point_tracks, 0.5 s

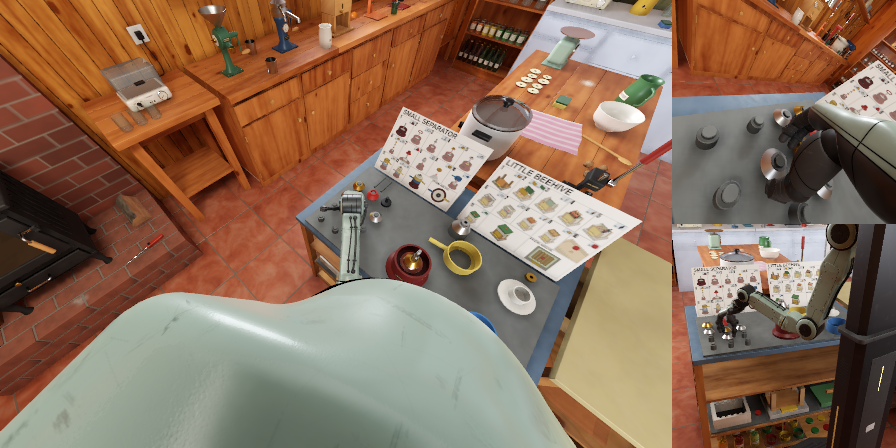R 54 -44 961, 0 52 85, 18 -84 51, 66, tips 19 14 149, 31 99 150, 8 99 150, -13 48 79. Base. Camera 852, 0 -52 -85
0: (349.1, 195.2, 0.859)
1: (346.1, 221.1, 0.939)
2: (349.2, 204.8, 0.983)
3: (0.019, 0.014, 0.149)
4: (0.031, 0.099, 0.150)
5: (0.008, 0.099, 0.150)
6: (-0.013, 0.048, 0.079)
base: (0.000, 0.000, 0.000)

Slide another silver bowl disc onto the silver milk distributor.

0: (349.0, 199.0, 0.878)
1: (346.1, 223.7, 0.960)
2: (349.0, 208.1, 1.002)
3: (0.020, 0.016, 0.149)
4: (0.031, 0.097, 0.150)
5: (0.008, 0.097, 0.150)
6: (-0.013, 0.048, 0.080)
